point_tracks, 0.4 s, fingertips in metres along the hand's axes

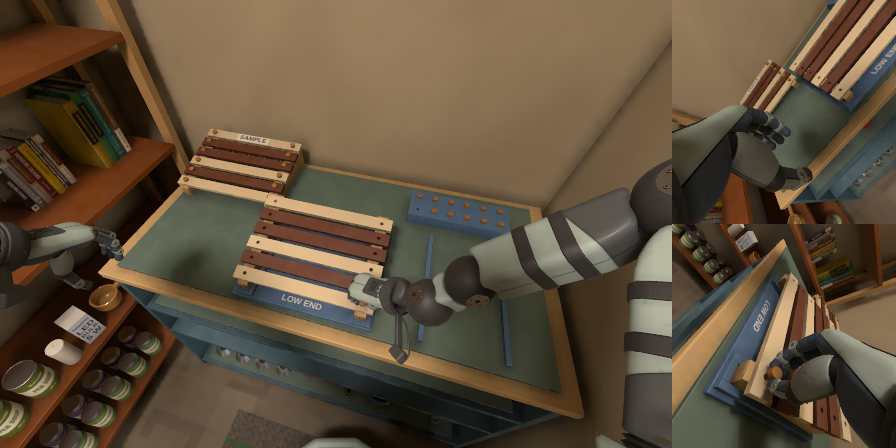R 57 162 631, 3 44 90, -86 -45 25, 5, tips 10 29 104, 20 49 105, 5 44 104, -8 36 47. L -379 72 485, 1 65 76, -34 71 -61, 45, tips 13 -11 104, 18 -68 105, 3 -68 106, -11 -68 102. Base. Head 0 49. Camera 670, 0 -66 -75
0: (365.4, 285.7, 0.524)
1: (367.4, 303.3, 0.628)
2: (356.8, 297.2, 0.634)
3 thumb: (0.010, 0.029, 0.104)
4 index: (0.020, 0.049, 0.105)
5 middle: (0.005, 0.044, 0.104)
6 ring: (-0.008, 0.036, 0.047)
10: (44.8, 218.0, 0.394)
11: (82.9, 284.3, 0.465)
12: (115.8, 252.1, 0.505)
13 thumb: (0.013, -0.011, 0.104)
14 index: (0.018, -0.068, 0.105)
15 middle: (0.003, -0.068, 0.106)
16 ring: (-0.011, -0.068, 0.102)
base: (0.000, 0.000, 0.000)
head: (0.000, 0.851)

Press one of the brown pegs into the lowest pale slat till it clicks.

0: (363.1, 282.2, 0.513)
1: (366.5, 301.3, 0.617)
2: (354.2, 294.3, 0.624)
3 thumb: (0.009, 0.027, 0.104)
4 index: (0.020, 0.050, 0.105)
5 middle: (0.005, 0.046, 0.104)
6 ring: (-0.008, 0.035, 0.048)
10: (45.2, 217.7, 0.395)
11: (83.1, 284.0, 0.466)
12: (116.1, 251.7, 0.505)
13 thumb: (0.013, -0.010, 0.104)
head: (-0.002, 0.849)
